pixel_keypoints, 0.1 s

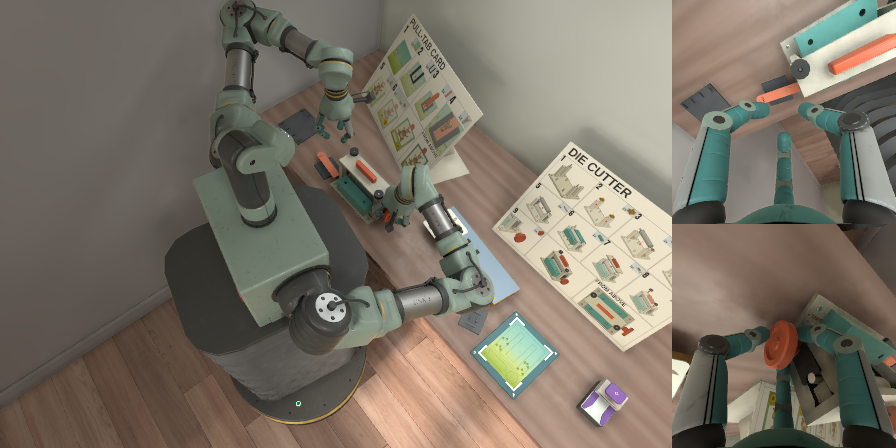R 157 -35 1245, -15 28 95, -59 -79 14, 37, tips 0 -27 146, 23 12 147, -23 12 147. L 3 -260 1208, 2 49 87, 65 66 -38, 39, tips 0 27 147, 24 -14 146, -24 -14 147. Base. Camera 1110, -1 -49 -87

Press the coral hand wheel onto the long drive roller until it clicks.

R564460500559494499545468500t500498500i502503500m498503500 L499317500506371501494355499t500501500i500499500m500500500 B500500500
